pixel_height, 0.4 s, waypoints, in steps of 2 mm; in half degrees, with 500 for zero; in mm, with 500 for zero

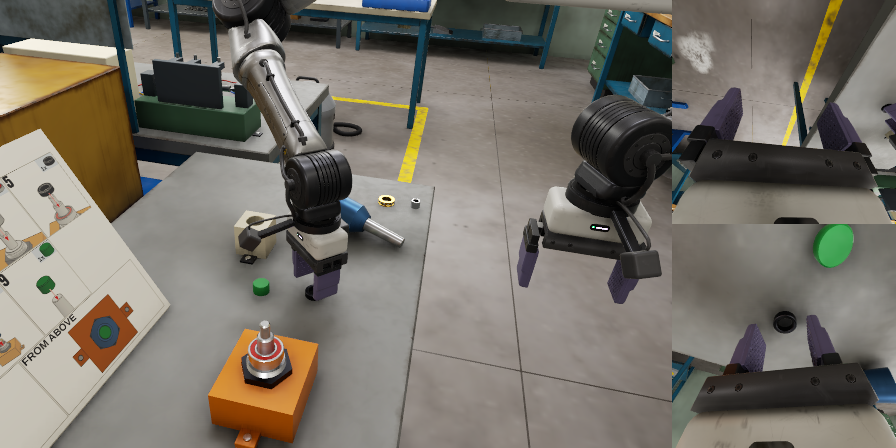R -11 483 607, 0 100 0, -53 0 85, 53. L 292 350 458, 0 100 0, -97 0 23, 94. Camera 1319, 2 53 85, 100 -4 0

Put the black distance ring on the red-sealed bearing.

R314287407500500500460 L570277484
